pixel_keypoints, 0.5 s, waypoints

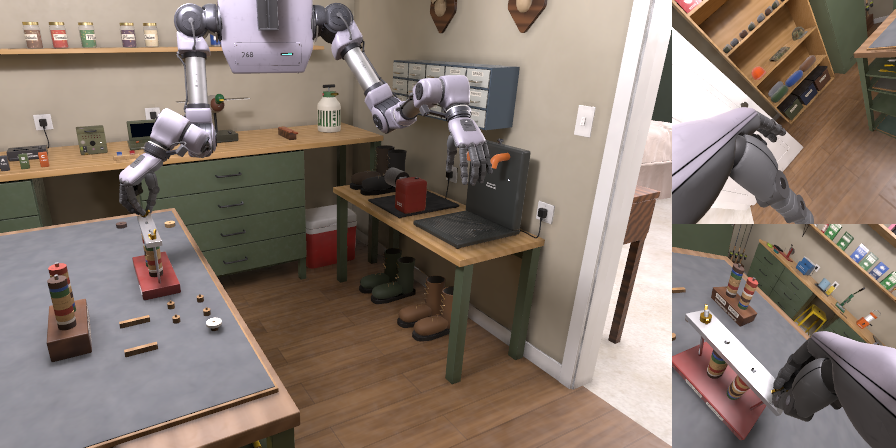R -485 -36 1238, 1 93 36, -77 24 -59, 5, tips 14 35 123, 21 51 124, 5 58 124, -11 40 58, -27 38 54. L 312 -128 1252, 0 93 36, -21 -35 91, 96, tips 15 12 123, 26 -105 124, 5 -106 125, -16 -106 122, -40 -102 103. Base. Camera 584, 0 -93 -36

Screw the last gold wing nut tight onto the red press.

R299409500311478495303479504t502512496i500497499m500496498r500503497l500501497 L625353500611415500631433500
